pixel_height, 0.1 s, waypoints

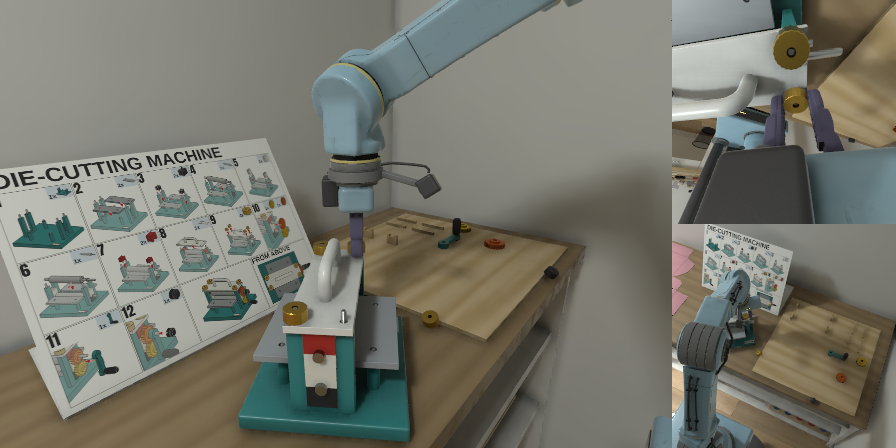R 23 192 479, 0 100 0, 4 0 100, 24. Base. Camera 336, -1 32 95, 100 3 0

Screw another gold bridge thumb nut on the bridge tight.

R349243145500599500495 B500500500
